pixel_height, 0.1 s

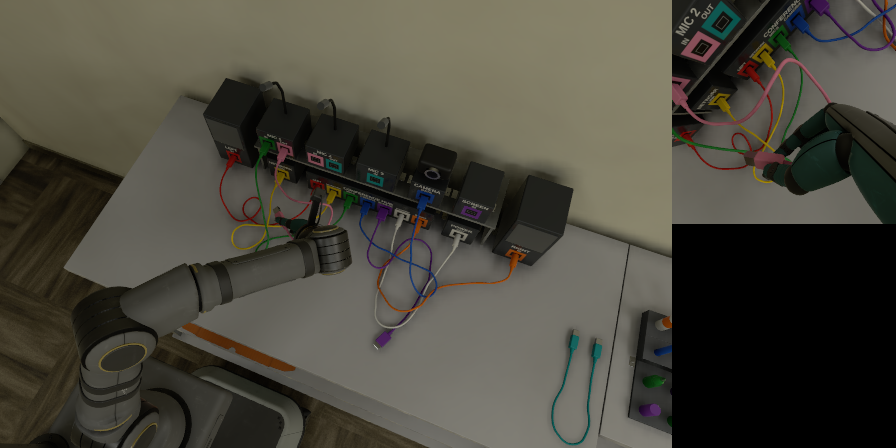R -113 836 395, -80 35 49, 48 86 16, 0, tips 14 31 104, 13 48 105, 6 38 53. Base. Camera 1000, -1 91 42, 100 1 0

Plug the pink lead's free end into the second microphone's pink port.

R298211164496531521500t504529485i506473485m500500500 B500500500
